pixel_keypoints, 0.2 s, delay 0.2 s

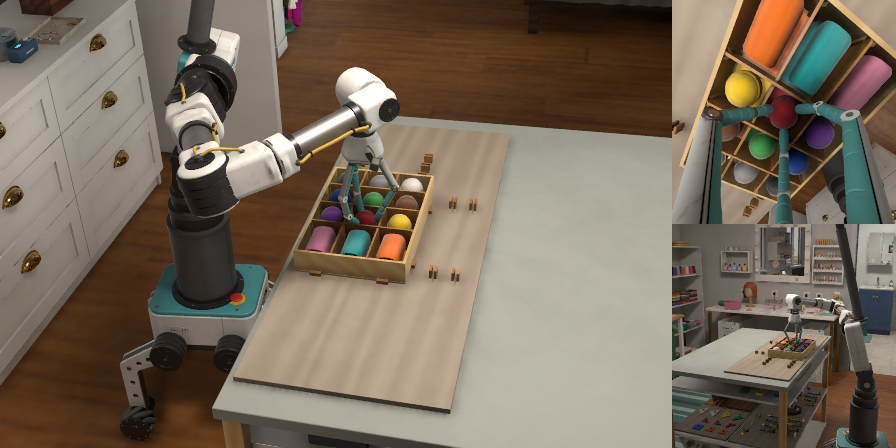R 61 -18 1975, 5 83 56, -97 -9 21, 39, tips 0 -26 198, 22 13 199, -22 13 199. Base. Camera 1158, -4 -83 -56

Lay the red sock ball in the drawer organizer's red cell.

R526413500542488500513484500t500498500i502502500m497502500 B500500500
